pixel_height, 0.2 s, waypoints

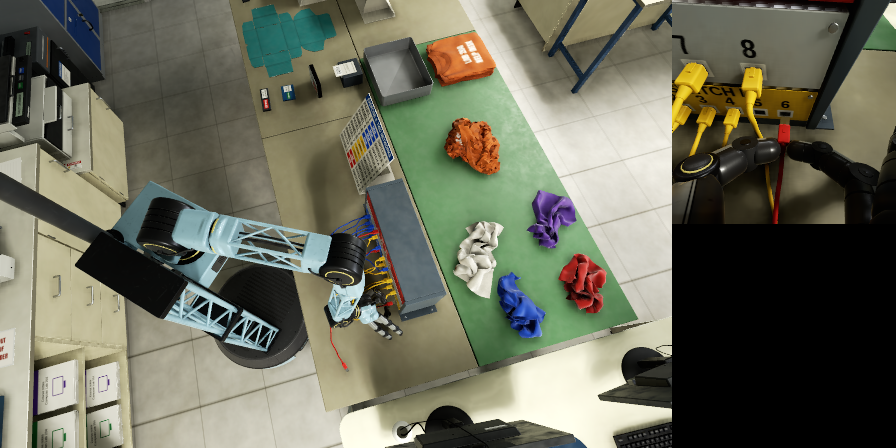R 134 1615 266, 73 65 23, 29 1 -96, 6, tips 0 -16 159, 30 124 157, 0 13 161, -30 126 155. Camera 1659, -5 93 37, 100 5 0

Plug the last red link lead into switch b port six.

R387303044500500499494t500509494i500501499m500488494r500500500
